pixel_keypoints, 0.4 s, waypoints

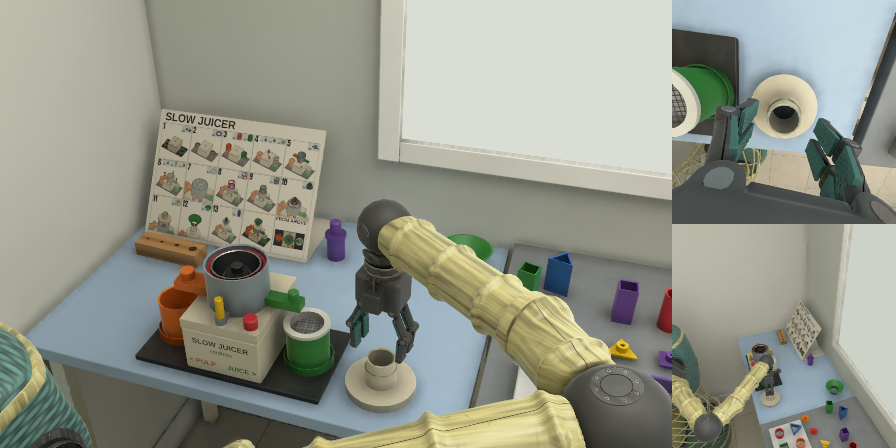R 79 201 1225, 1 85 52, 87 25 -42, 72. Base. Camera 926, -1 -85 -53

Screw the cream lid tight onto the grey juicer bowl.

R545633528522701525566725527
